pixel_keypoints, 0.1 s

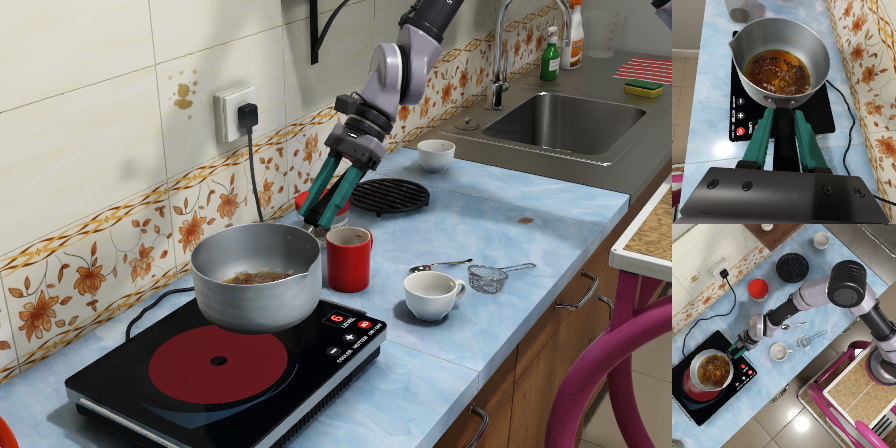R -29 -14 1249, -50 87 -7, -73 -37 57, 30. Camera 746, -1 -90 -43

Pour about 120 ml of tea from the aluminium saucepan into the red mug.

R534371509498476518489469505
